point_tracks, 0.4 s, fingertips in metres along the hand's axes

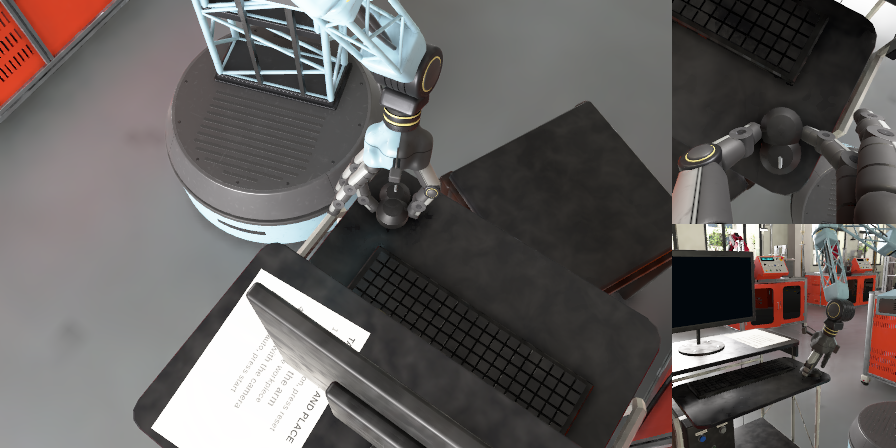R 100 -36 1177, -3 73 68, -98 -15 11, 49, tips 0 -41 176, 30 99 175, 0 31 177, -30 99 175. Camera 1760, -5 -39 -92
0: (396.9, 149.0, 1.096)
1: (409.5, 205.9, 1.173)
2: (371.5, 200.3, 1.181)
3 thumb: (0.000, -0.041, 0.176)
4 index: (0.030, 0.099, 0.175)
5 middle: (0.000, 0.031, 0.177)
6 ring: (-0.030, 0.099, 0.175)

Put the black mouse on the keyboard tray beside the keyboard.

0: (397.2, 150.8, 1.102)
1: (405.6, 206.7, 1.180)
2: (375.9, 202.3, 1.186)
3 thumb: (0.000, -0.029, 0.173)
5 middle: (0.000, 0.013, 0.172)
